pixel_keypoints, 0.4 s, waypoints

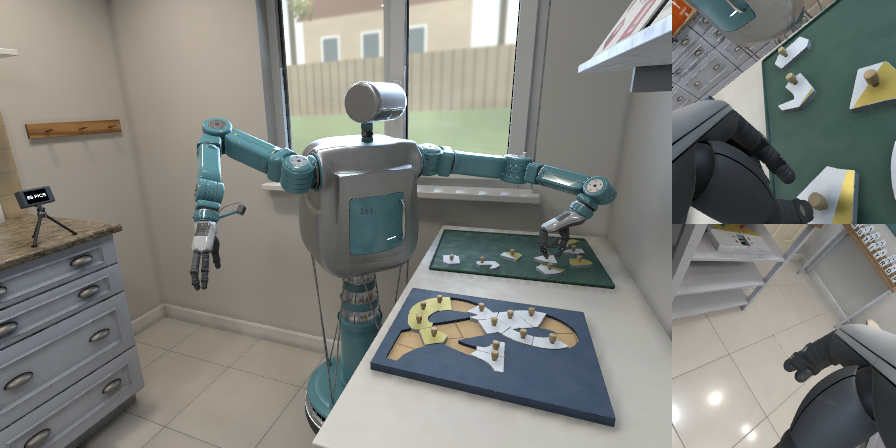R -330 132 1034, 2 94 33, -6 33 -94, 96, tips 15 -12 123, 21 106 124, 4 106 125. L 664 89 1211, 4 96 28, 99 -2 -10, 9, tips 15 -30 125, 15 -64 125, 7 -43 74. Base. Camera 527, -4 -96 -28

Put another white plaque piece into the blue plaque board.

L716500508715555509708555508t500500500i500500500m500500500 B500500500
